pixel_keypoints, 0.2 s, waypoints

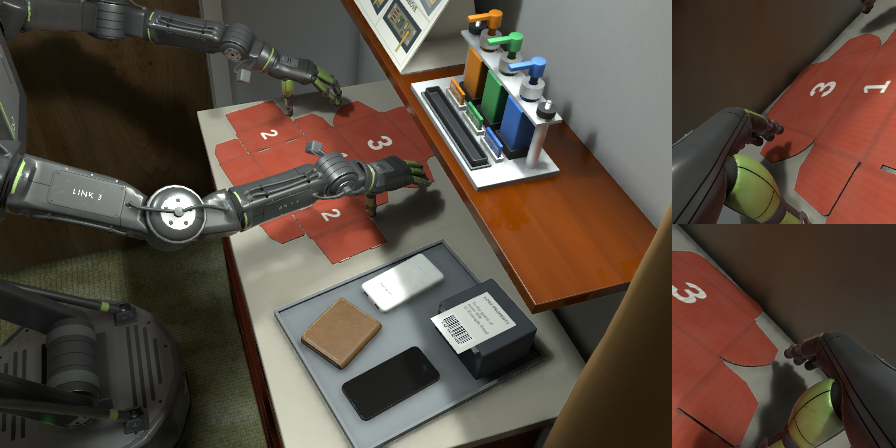R 116 -60 1370, 25 51 83, 76 -63 16, 96, tips 15 -10 123, 21 106 124, 4 106 125, -13 107 122, -28 104 102. L -53 -271 1567, 32 67 67, -95 18 27, 96, tips 15 12 123, 21 -106 124, 4 -106 125, -13 -107 122, -28 -104 102. Base. Camera 1781, 1 -69 -72

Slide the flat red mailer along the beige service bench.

R533408494524487495566433494t501498500i500500500m500500500r500500500l500500500 L451261497447334497494317497t500500500m500500500 B500500500
